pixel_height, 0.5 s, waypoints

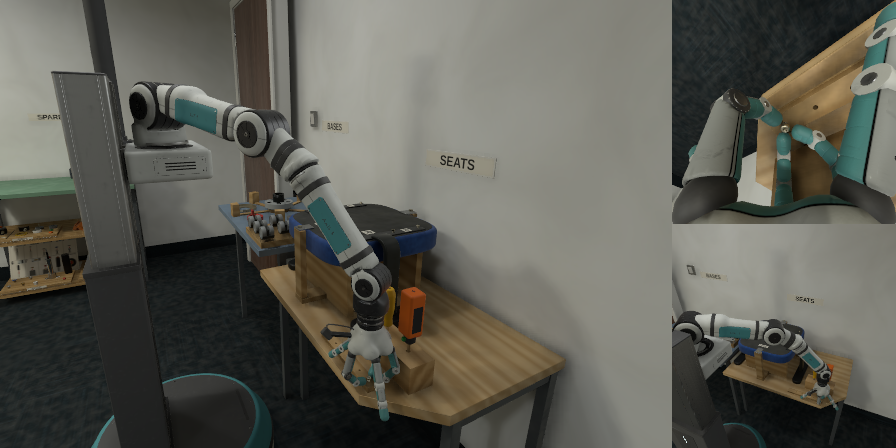R 80 595 700, 1 100 -2, 88 0 47, 19, tips 0 -17 132, 113 -37 129, 10 14 132, -10 14 132, -111 -36 131. Base. Camera 608, 0 30 96, 100 -1 0

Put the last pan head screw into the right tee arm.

R368380013500500500486t500508500i500500500m495494500r504494500l499499498 B500501500
